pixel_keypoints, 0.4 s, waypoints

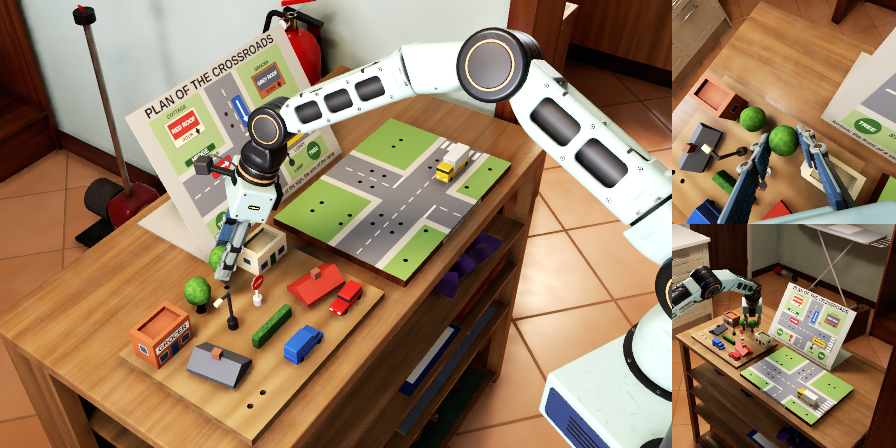R -192 58 1301, -36 75 55, -21 -65 73, 43. Camera 985, -2 -75 -66

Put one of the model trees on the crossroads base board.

R422444482400540488399508483
